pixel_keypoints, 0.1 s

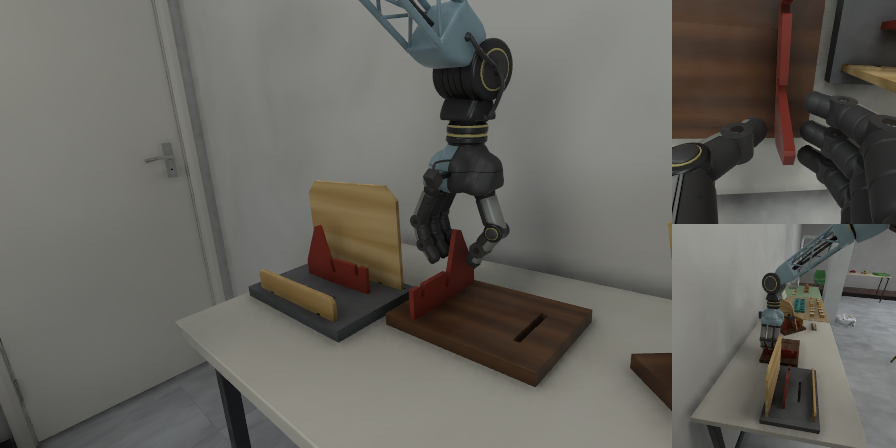R 204 42 654, 4 94 33, -67 -23 71, 31, tips 0 -29 176, 30 26 178, 0 26 178, -30 26 178. Camera 1104, -10 -96 -26

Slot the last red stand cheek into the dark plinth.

R624391482634507481604494487t500499500i500500500m500499500r500500500
